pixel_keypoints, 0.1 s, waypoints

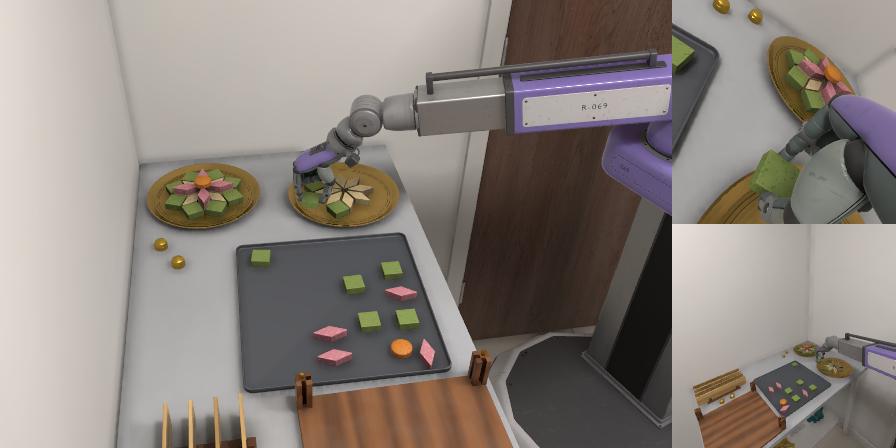R -54 -59 1496, -1 79 61, -99 -10 11, 11, tips 15 25 122, 15 71 123, 7 32 71, -8 28 65, -17 31 57. Camera 1753, 2 -79 -61

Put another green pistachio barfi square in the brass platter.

R473378523478448523469446522t501510498i501491499m500500501r500500499l501500501
